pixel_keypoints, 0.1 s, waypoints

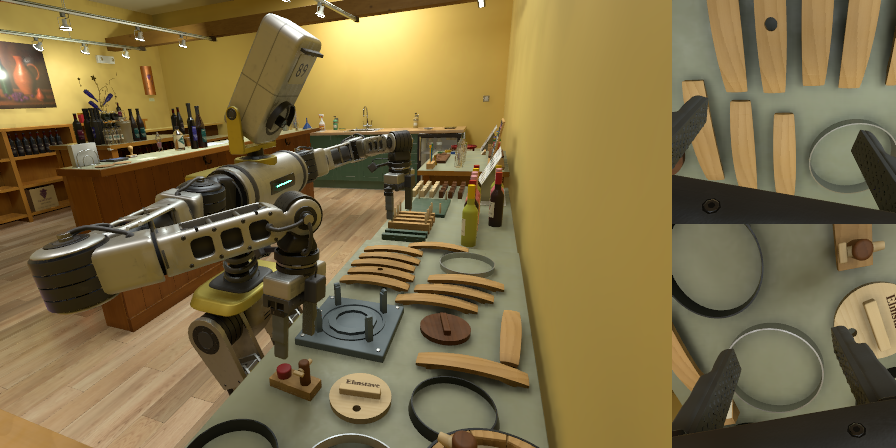R -66 186 614, -4 97 24, 45 -19 87, 70. L 196 -42 1157, 6 95 31, 60 -28 75, 110. Base. Camera 554, -5 -95 -31

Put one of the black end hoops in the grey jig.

R451610525432720549456703483 L562421500 B500500500
